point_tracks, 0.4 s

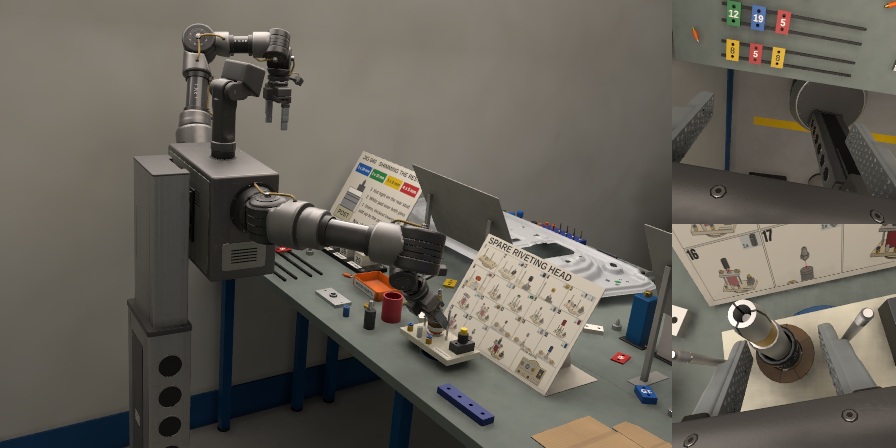R 272 256 2076, 49 65 58, 53 30 -79, 56. L -194 -329 2508, -7 95 32, 47 31 -82, 110. Base. Camera 961, 7 -95 -32
0: (417.1, 291.5, 2.006)
1: (427.5, 312.7, 2.105)
2: (445.4, 324.1, 2.046)
10: (277.1, 84.5, 2.470)
11: (283.7, 125.8, 2.454)
12: (267.2, 117.6, 2.561)
base: (0.000, 0.000, 0.000)

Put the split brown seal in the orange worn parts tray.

0: (416.9, 291.3, 2.006)
1: (428.0, 313.2, 2.103)
2: (444.2, 323.5, 2.048)
